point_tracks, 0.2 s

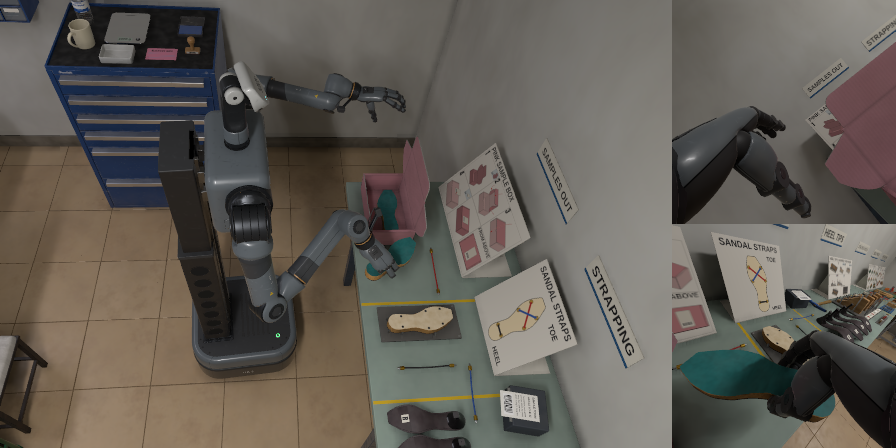R 163 129 1622, 19 33 92, 59 71 -38, 43, tips 17 16 123, 26 75 124, 6 76 124, -14 43 56. L 193 -407 1821, 57 52 64, -82 26 52, 96, tips 17 13 122, 29 -106 123, 6 -107 125, -18 -107 121. Base. Camera 1543, 9 -57 -82
0: (381.0, 252.1, 1.511)
1: (378.7, 255.3, 1.634)
2: (390.9, 269.5, 1.610)
3: (0.017, 0.016, 0.123)
4: (0.026, 0.075, 0.124)
5: (0.006, 0.076, 0.124)
6: (-0.014, 0.043, 0.056)
10: (370.3, 89.8, 1.745)
11: (374.0, 118.2, 1.851)
12: (401.4, 106.3, 1.791)
13: (0.017, 0.013, 0.122)
14: (0.029, -0.106, 0.123)
15: (0.006, -0.107, 0.125)
16: (-0.018, -0.107, 0.121)
base: (0.000, 0.000, 0.000)

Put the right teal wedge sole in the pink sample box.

0: (381.2, 246.4, 1.522)
1: (378.0, 250.8, 1.643)
2: (388.9, 260.2, 1.628)
3: (0.019, 0.039, 0.118)
4: (0.025, 0.064, 0.122)
5: (0.006, 0.064, 0.121)
6: (-0.013, 0.043, 0.056)
10: (370.3, 89.8, 1.745)
11: (373.9, 118.2, 1.851)
12: (401.4, 106.2, 1.791)
